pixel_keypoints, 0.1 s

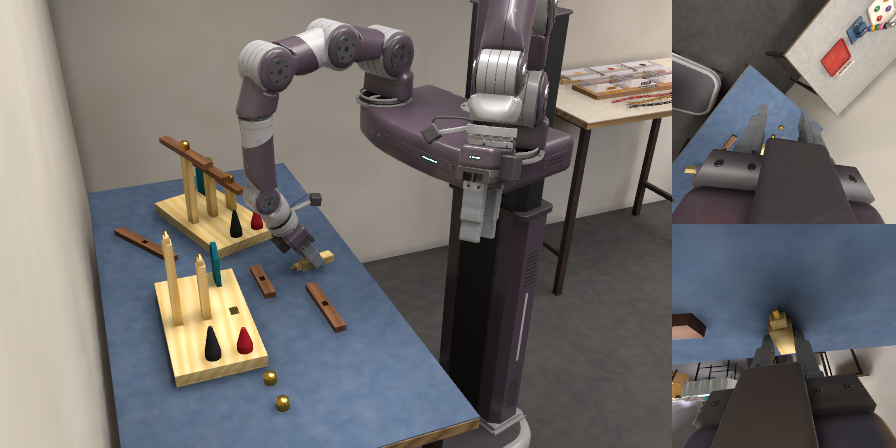R -54 77 1577, 46 60 65, -53 -40 74, 31. L 206 10 986, -10 98 18, -56 9 -82, 46. Base. Camera 845, -1 -88 -48

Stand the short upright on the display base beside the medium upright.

R450502500479551507474545493 L651386500 B500500500
